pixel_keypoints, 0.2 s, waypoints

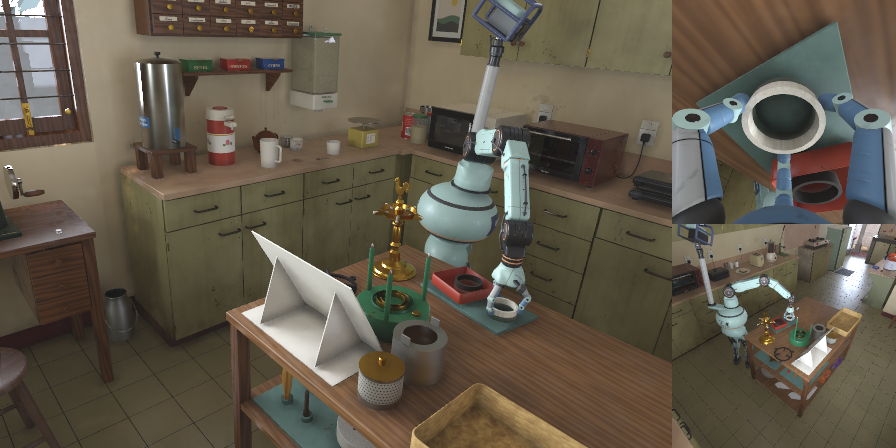R 518 256 1559, -5 92 39, -91 -20 37, 84, tips 0 -50 146, 44 25 146, -43 24 146. Base. Camera 846, 5 -92 -38

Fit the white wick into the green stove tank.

R671566498679623499650611496t500506500i491494499m509494499 B500500500
